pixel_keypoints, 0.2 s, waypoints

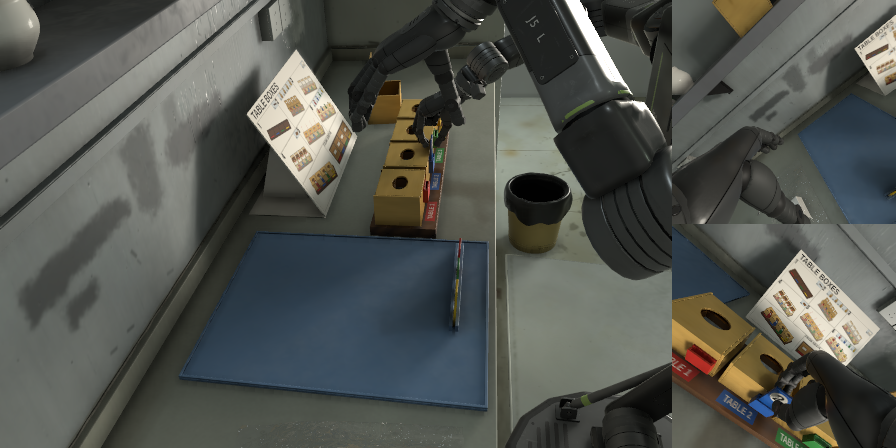R 229 -199 1475, 0 81 58, -99 -9 13, 12, tips 15 34 124, 24 60 125, 7 60 125, -10 40 65, -21 39 59. L 91 -133 759, 9 83 55, 97 5 -24, 96, tips 15 12 123, 21 -106 124, 4 -106 125, -13 -107 122, -28 -104 102. Base. Camera 793, -9 -83 -56

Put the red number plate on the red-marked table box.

R599299496603370496586368496t500500500i500500500m500500500r500500500l500500501 L569191500 B500500500
